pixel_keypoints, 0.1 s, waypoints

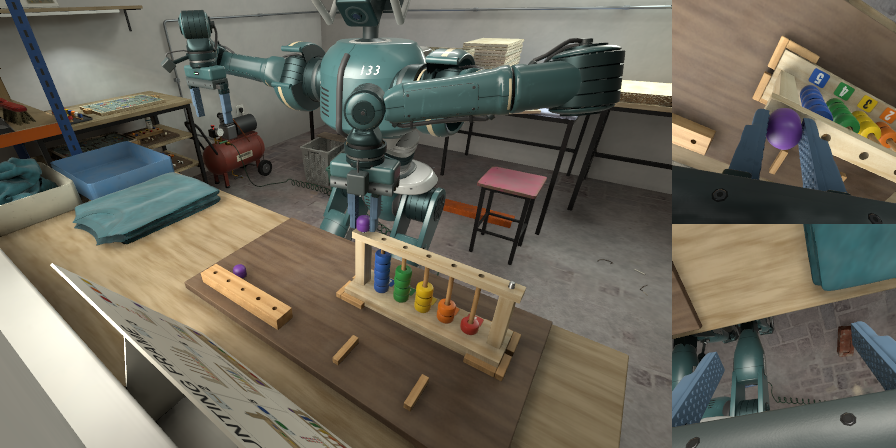R -323 -288 959, 3 85 52, -79 -30 53, 110. L 52 -3 669, 3 85 52, 92 19 -35, 27. Base. Camera 530, -3 -85 -52

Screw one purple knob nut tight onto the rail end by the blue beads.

R368263500 L528405501534503491520489511 B500500500
